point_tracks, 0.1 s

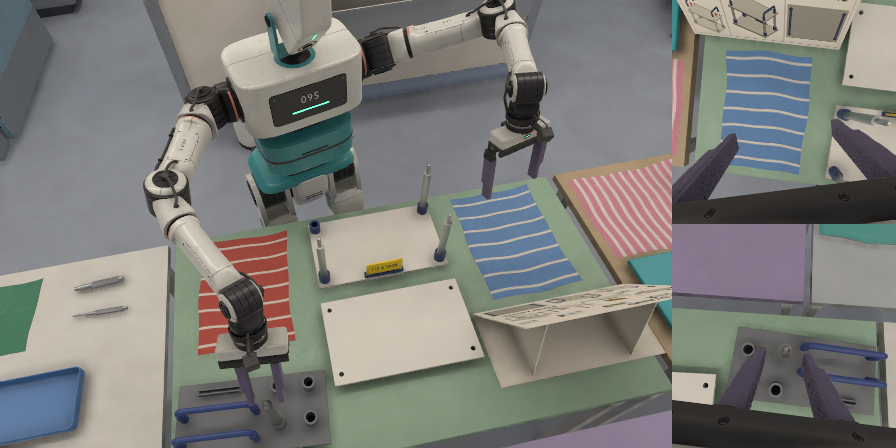R -142 349 934, 8 84 54, -99 11 -2, 50. L 429 -102 1133, 13 69 71, -90 38 -21, 128. Base. Camera 1142, -5 -58 -81
0: (254.6, 354.3, 0.869)
1: (282.3, 392.9, 0.934)
2: (247.8, 396.9, 0.933)
10: (516.4, 141.7, 1.048)
11: (484.2, 192.7, 1.117)
12: (533.3, 170.8, 1.148)
base: (0.000, 0.000, 0.000)

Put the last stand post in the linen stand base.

0: (255.4, 357.2, 0.874)
1: (279.0, 395.9, 0.939)
2: (252.5, 399.0, 0.938)
10: (516.3, 141.7, 1.048)
11: (484.1, 192.7, 1.117)
12: (533.2, 170.8, 1.149)
